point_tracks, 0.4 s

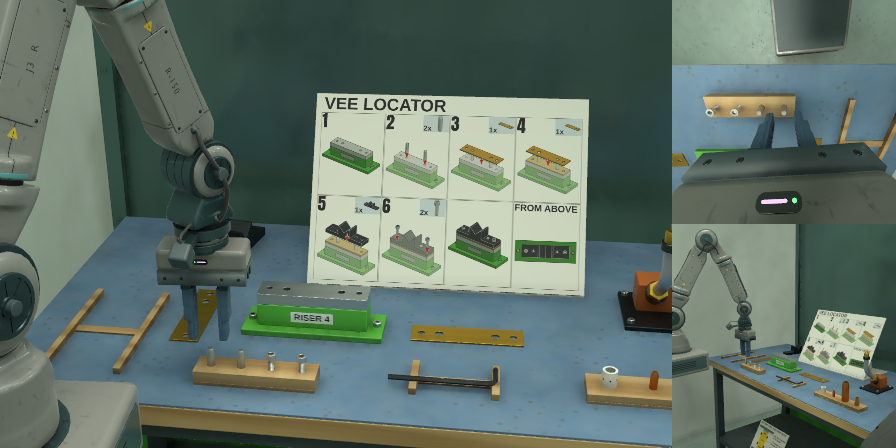R -163 135 1314, 1 92 40, -100 -2 7, 28. Base. Camera 716, -1 -92 -40
0: (202.0, 242.8, 1.267)
1: (226.4, 328.4, 1.313)
2: (189.3, 327.5, 1.316)
base: (0.000, 0.000, 0.000)

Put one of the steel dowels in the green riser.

0: (203.0, 258.9, 1.277)
1: (227.2, 343.4, 1.322)
2: (190.4, 342.4, 1.326)
